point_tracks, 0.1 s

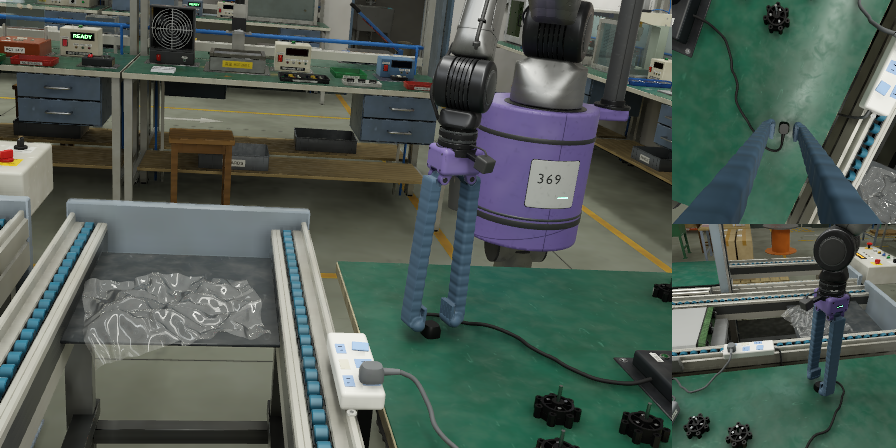R 174 160 1372, -9 94 32, -92 5 -40, 48. Camera 613, 8 -95 -32
0: (440.8, 250.2, 1.334)
1: (448.3, 310.8, 1.386)
2: (415.5, 314.5, 1.359)

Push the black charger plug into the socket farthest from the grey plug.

0: (440.0, 256.9, 1.338)
1: (447.5, 317.4, 1.389)
2: (414.8, 321.0, 1.362)
